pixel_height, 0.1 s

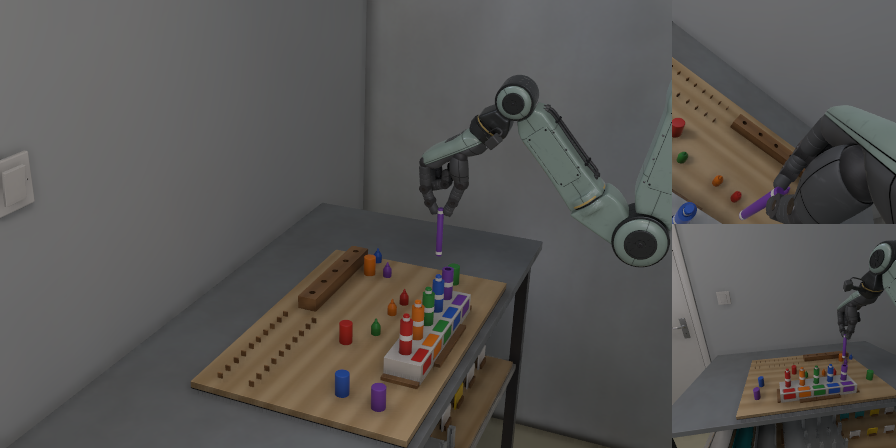R 209 655 1625, -1 100 1, -91 -1 42, 0, tips 20 43 149, 22 69 150, 8 54 76, -14 52 68. Base. Camera 899, 0 39 92, 100 0 0

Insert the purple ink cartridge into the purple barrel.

R449210240499500499500t502512497i502489496m500499500r500500500 B500500500
